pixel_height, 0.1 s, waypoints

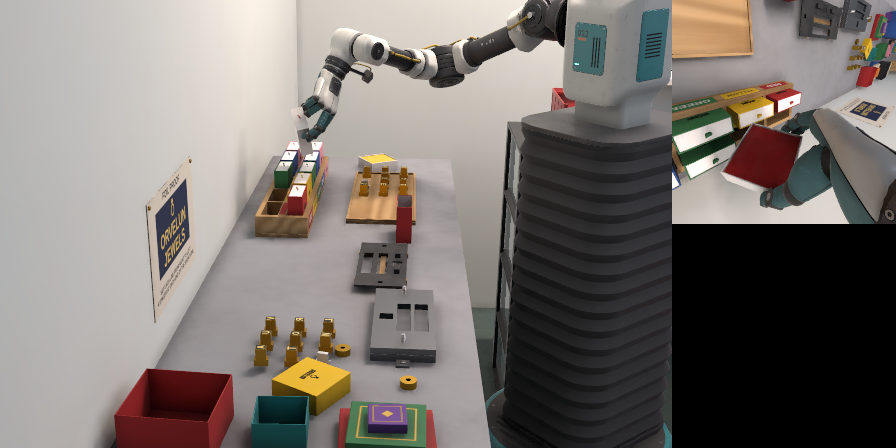R -79 513 2171, -73 67 15, 23 45 -86, 80, tips 15 -1 125, 24 95 126, 6 95 125, -10 43 56, -22 41 51. Base. Camera 738, 0 34 94, 100 0 0

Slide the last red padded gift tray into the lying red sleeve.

R332139213481462487485t500512501i500495501m500492499r500500500l500500500 B500500500
